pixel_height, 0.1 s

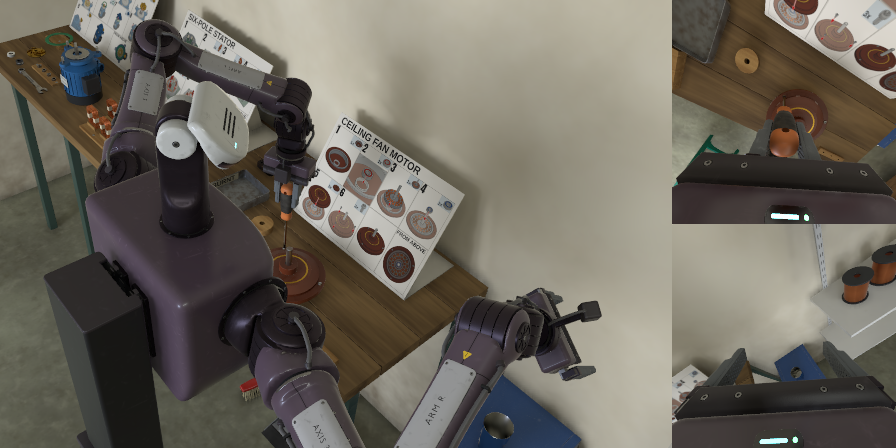R 448 840 702, 68 57 46, 32 33 -89, 110. L -24 1059 1248, -2 100 -3, 92 1 -39, 31. Base. Camera 1266, 6 67 74, 100 -9 0

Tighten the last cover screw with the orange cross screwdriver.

R569334426 L286199204499553499490 B500500500
